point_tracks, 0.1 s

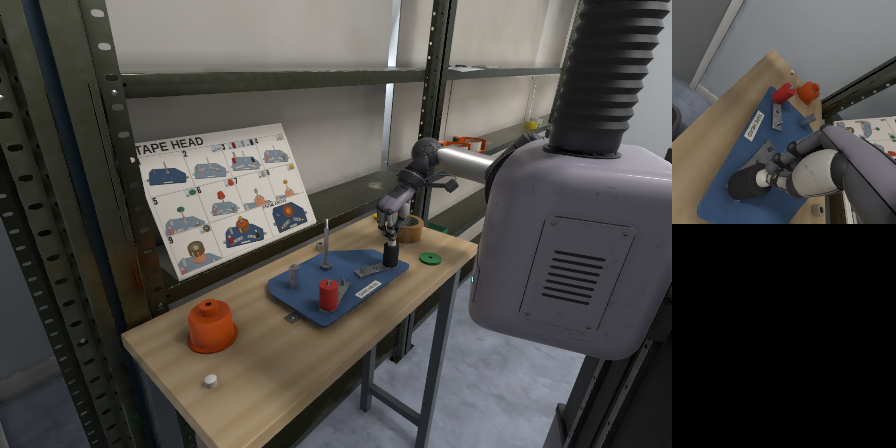R 130 25 841, -2 91 42, -83 22 -51, 0, tips 12 34 105, 20 41 105, 5 41 105, -8 35 51. Base. Camera 1370, 2 -91 -41
0: (395.8, 184.3, 0.791)
1: (394.5, 232.8, 0.846)
2: (388.0, 234.9, 0.836)
3: (0.012, 0.034, 0.105)
4: (0.020, 0.041, 0.105)
5: (0.005, 0.041, 0.105)
6: (-0.008, 0.035, 0.051)
base: (0.000, 0.000, 0.000)

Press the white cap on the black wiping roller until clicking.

0: (395.5, 187.9, 0.795)
1: (394.2, 236.0, 0.850)
2: (387.7, 238.1, 0.840)
3: (0.013, 0.038, 0.103)
4: (0.019, 0.038, 0.104)
5: (0.005, 0.040, 0.104)
6: (-0.008, 0.034, 0.051)
